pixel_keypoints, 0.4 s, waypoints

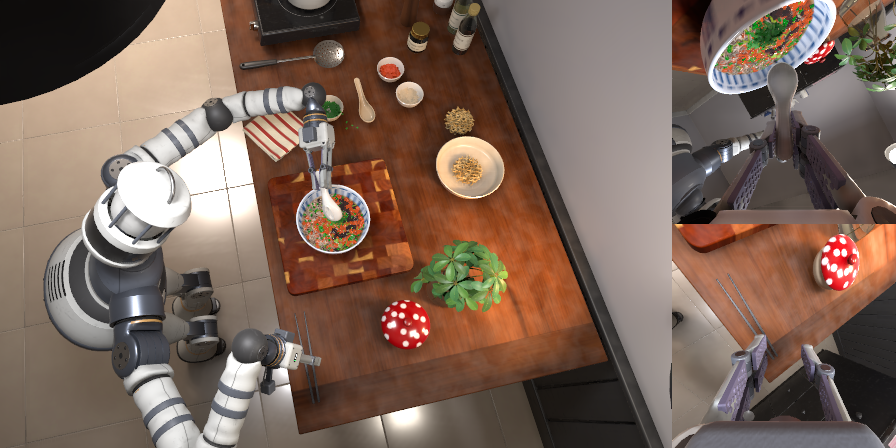R -72 308 1160, 40 32 86, 88 13 -46, 44. L -40 -107 1291, 9 99 -11, 89 -13 -44, 16. Camera 1382, 2 -35 -94

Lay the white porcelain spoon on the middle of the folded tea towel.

L463316453474388491467388486
